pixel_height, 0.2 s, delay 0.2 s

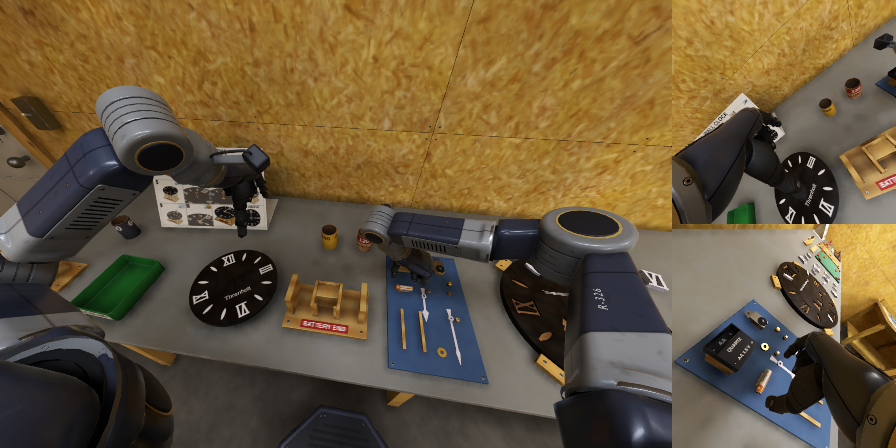R 209 550 348, 0 100 0, 100 0 -7, 46, tips 15 5 125, 15 89 125, 6 44 74, -10 40 66, -22 39 60. L -168 306 348, 1 100 0, -14 0 -99, 72, tips 15 12 123, 15 -105 124, 6 -44 75, -10 -40 66, -21 -39 60. Base. Camera 634, 0 70 71, 100 0 0

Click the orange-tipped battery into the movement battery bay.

R406280057500508500499t500500500i500500500m500500500r500500500l500500500 L254210328500500500499t500500500i500500501m500500500r500500500l499500500 B500500500
